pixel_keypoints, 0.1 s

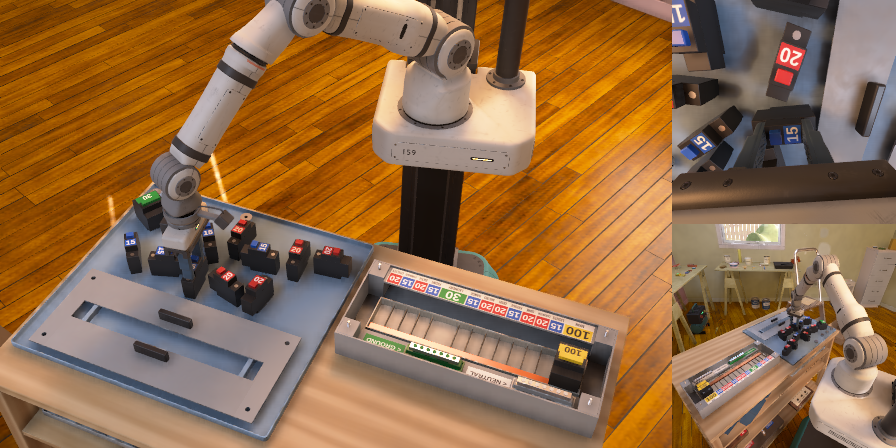R -279 79 1588, 2 73 68, -26 66 -70, 39. Base. Camera 2003, -2 -73 -68

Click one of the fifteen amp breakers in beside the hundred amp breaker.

R346471485360527483351553487 B500500500
